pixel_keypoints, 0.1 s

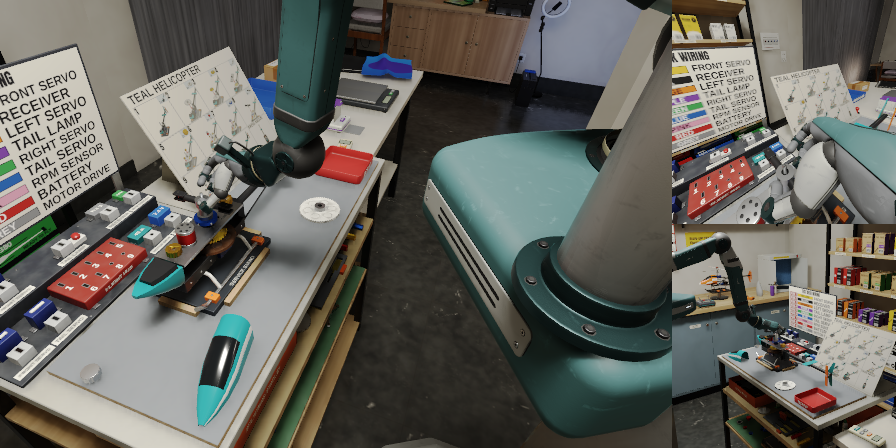R -242 -48 706, -72 64 26, -27 -61 74, 30, tips 16 16 107, 16 78 107, 6 44 74. Base. Camera 604, 5 -78 -63

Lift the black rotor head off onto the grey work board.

R407390504363471506362449500t500503499i500497500m500500500 B500500500
